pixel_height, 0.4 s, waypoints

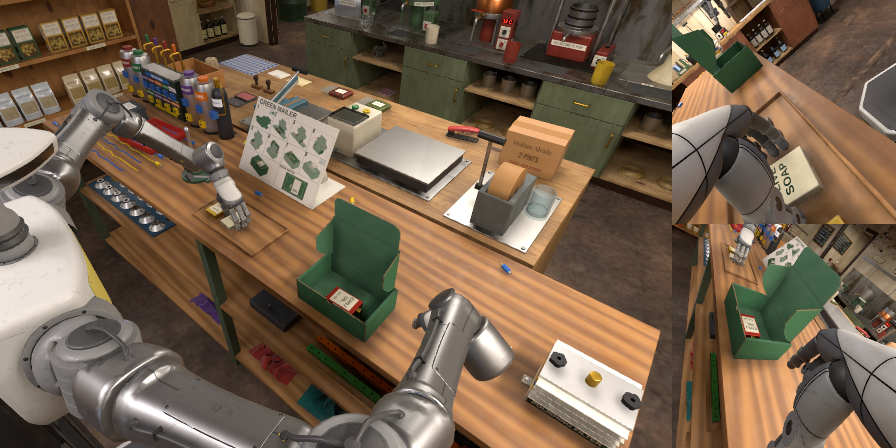R 193 764 478, -2 100 9, -19 -9 98, 74, tips 9 -10 133, 16 112 134, 6 47 80, -11 43 71. L -355 914 1077, 0 100 0, -68 0 73, 74, tips 11 -6 134, 25 -96 135, 7 -96 135, -12 -97 131. Base. Camera 935, 0 65 76, 100 0 0

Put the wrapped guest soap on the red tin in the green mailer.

R424349172500500500499t500500500i500500500m500500500r500500500 L231219022500500500491t501496500i500505500m500505500r500505500 B500500500
